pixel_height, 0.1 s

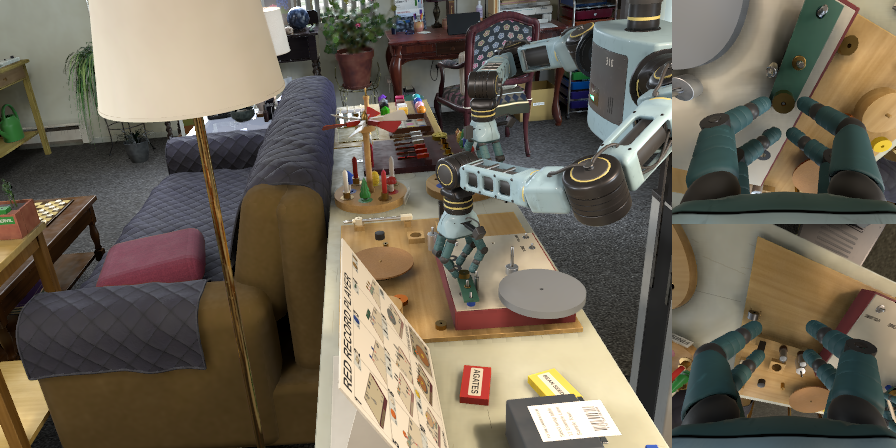R 329 589 1550, 0 100 0, 33 0 -94, 45, tips 18 -30 131, 19 31 131, -19 30 131, -19 -31 131. L 203 673 1196, 0 100 0, -94 0 -35, 26, tips 19 21 130, 19 -21 131, -19 -11 127, -19 10 127. Base. Camera 772, -4 42 91, 100 10 0

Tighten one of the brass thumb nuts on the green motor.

R482168182500500500499t500500500i500500500m500500500r500500500 L455267098500423500501t500500500i500500500m500491503r500509503 B500500500
